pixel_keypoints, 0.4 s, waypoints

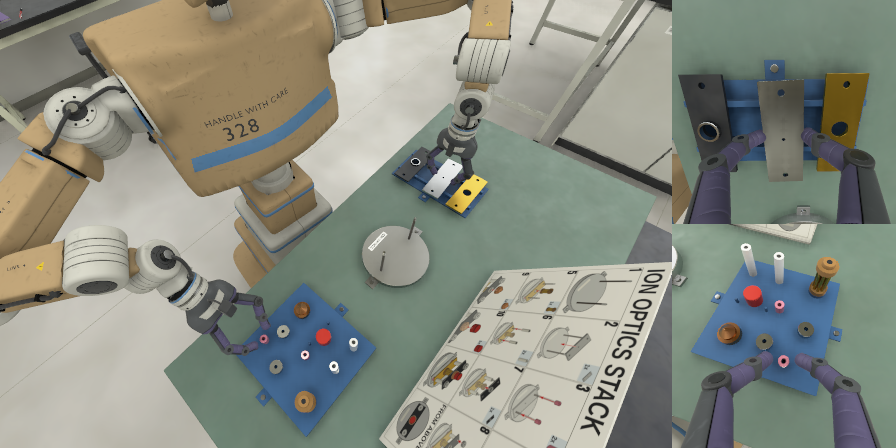R -152 214 593, 57 63 53, -44 77 -46, 25, tips 0 -21 146, 0 20 146. L 285 -126 802, 5 53 85, 76 53 -38, 39, tips 0 27 145, 0 -28 146. Base. Camera 663, -5 -53 -85

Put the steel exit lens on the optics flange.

R373618500427645502414682498t500500500i500500500 L581394344580458367564443364t500471488i500544479 B500500500
